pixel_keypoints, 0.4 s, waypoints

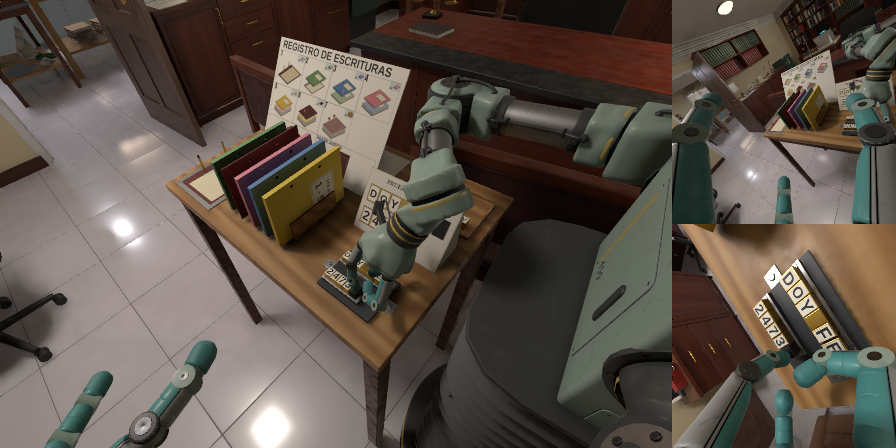R 40 111 592, -41 64 65, 85 53 1, 10, tips 0 0 146, 17 10 109, -17 10 109. L -183 100 251, 7 -69 72, 100 1 -8, 142, tips 0 82 147, 71 -41 147, -71 -41 147. Camera 1411, -8 -68 -73

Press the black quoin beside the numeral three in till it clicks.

R555530499513581500530596500t500500501i500500499m500500500 L130925505362699503168684503
